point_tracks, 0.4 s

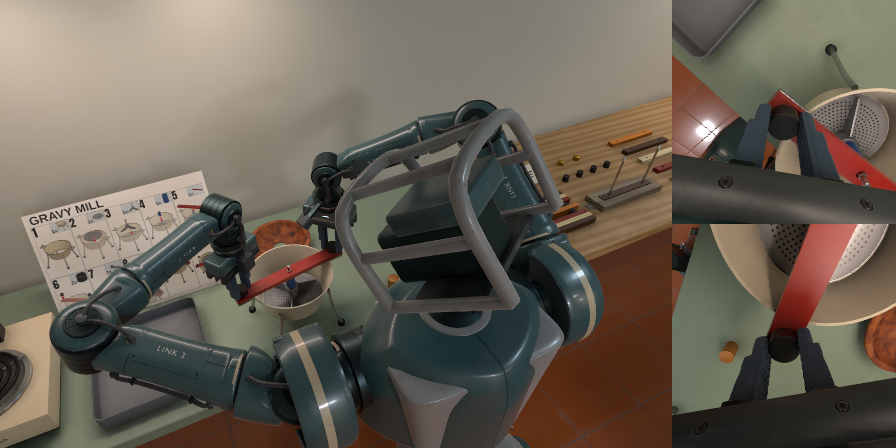R -10 49 1083, 4 76 65, -92 -22 31, 26. L -205 137 994, 4 76 65, 50 -58 65, 26. Base. Camera 925, -4 -76 -65
0: (328.3, 203.8, 1.005)
1: (340.0, 246.4, 1.076)
2: (321.9, 241.8, 1.090)
10: (229.0, 246.4, 0.916)
11: (246.0, 280.1, 1.008)
12: (232.5, 294.3, 0.979)
base: (0.000, 0.000, 0.000)

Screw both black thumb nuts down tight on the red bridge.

0: (328.1, 204.0, 1.008)
1: (333.6, 249.8, 1.071)
2: (327.8, 239.0, 1.100)
10: (230.0, 245.5, 0.918)
11: (249.9, 285.4, 0.996)
12: (231.2, 287.6, 0.994)
